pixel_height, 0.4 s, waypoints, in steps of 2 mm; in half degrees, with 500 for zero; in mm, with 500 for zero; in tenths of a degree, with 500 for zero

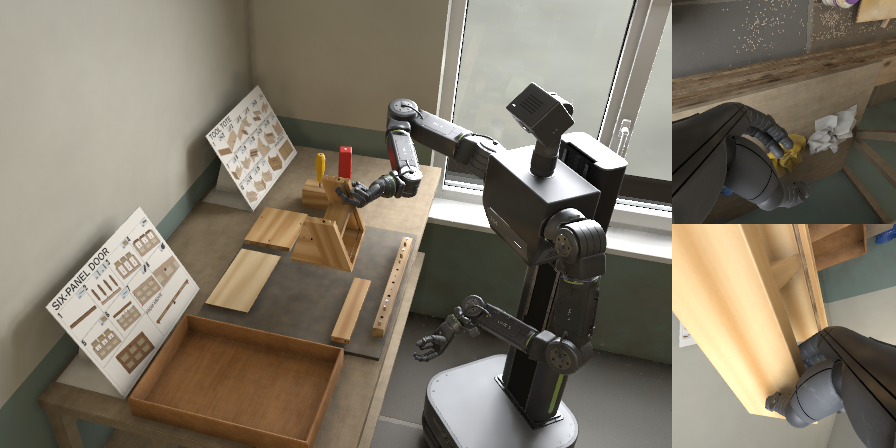R 28 995 1550, -92 -39 9, -27 43 -86, 9, tips 12 27 104, 20 48 106, 5 48 105, -9 36 47, -18 35 43. L 257 1417 1356, -93 -7 -35, 5 -100 5, 34, tips 13 -16 104, 20 -63 105, 5 -62 105, -8 -34 56, -18 -33 50. Base. Camera 2134, 1 58 81, 100 -2 0

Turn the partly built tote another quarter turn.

R339187570502484504491t507546466i493469481m498476483r500499500l500500500 L417349358500500500499t500500500i500499500m500500500l500500500 B500500500
